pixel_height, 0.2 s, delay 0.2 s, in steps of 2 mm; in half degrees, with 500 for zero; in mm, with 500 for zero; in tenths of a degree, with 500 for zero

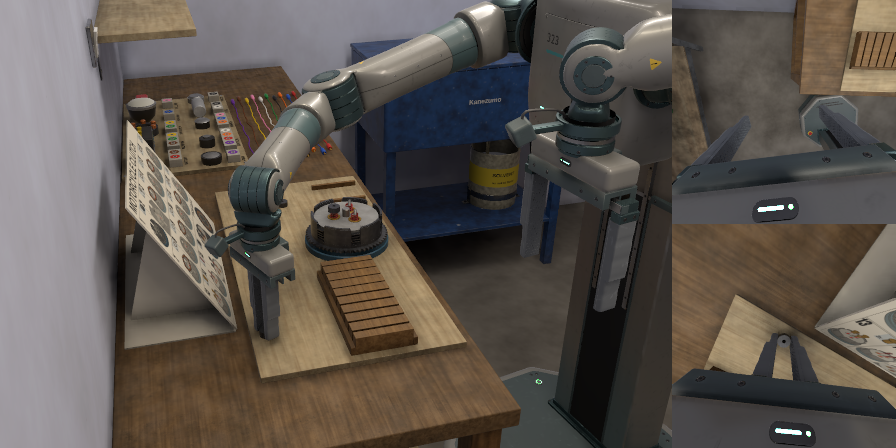R -133 724 1009, 0 100 1, -60 -1 80, 23. L 276 472 765, 0 100 0, -41 0 91, 128. Base. Camera 1552, -1 46 89, 100 2 0

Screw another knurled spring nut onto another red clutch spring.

R265295445499497499477 L564270540500500500500 B500500500
